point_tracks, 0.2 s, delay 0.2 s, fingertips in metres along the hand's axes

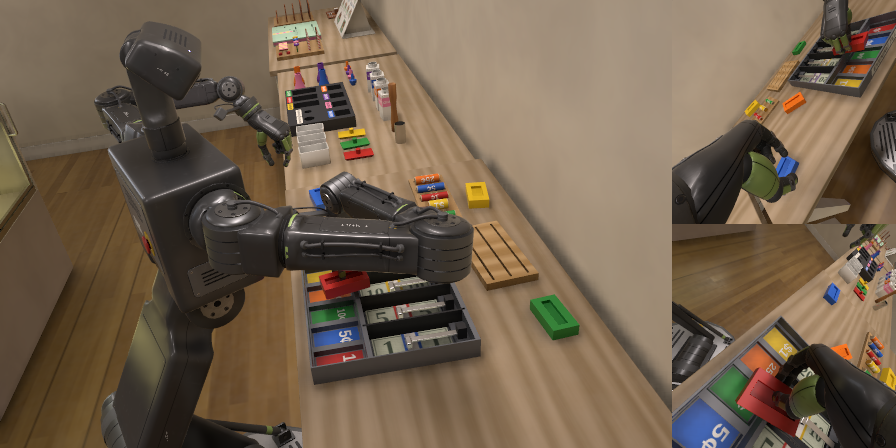R 10 102 1255, 19 94 29, -23 -24 94, 12, tips 15 35 124, 23 62 126, 6 62 125, -10 42 56, -22 42 51. L -153 -166 1548, 13 84 52, -93 -8 36, 14, tips 15 -26 124, 16 -68 125, 6 -43 74, -10 -41 66, -21 -39 60. Base. Camera 847, -12 -84 -53
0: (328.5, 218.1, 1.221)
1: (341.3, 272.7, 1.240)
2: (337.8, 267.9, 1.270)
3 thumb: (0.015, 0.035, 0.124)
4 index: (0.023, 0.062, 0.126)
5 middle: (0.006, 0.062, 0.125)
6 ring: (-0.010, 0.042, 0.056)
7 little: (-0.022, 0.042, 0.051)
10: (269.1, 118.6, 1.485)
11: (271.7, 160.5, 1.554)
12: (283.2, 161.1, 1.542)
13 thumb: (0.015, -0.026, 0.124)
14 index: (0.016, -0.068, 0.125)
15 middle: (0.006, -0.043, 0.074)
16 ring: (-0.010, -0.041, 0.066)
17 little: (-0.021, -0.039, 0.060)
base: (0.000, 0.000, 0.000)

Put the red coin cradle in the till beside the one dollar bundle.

0: (328.1, 218.7, 1.218)
1: (340.4, 272.3, 1.243)
2: (338.2, 269.3, 1.263)
3 thumb: (0.018, 0.061, 0.113)
4 index: (0.021, 0.048, 0.121)
5 middle: (0.005, 0.051, 0.120)
6 ring: (-0.010, 0.043, 0.056)
7 little: (-0.021, 0.041, 0.052)
10: (268.8, 118.6, 1.482)
11: (271.4, 160.5, 1.551)
12: (283.0, 161.1, 1.539)
14 index: (0.015, -0.067, 0.125)
15 middle: (0.006, -0.044, 0.074)
base: (-0.064, -0.073, -0.132)
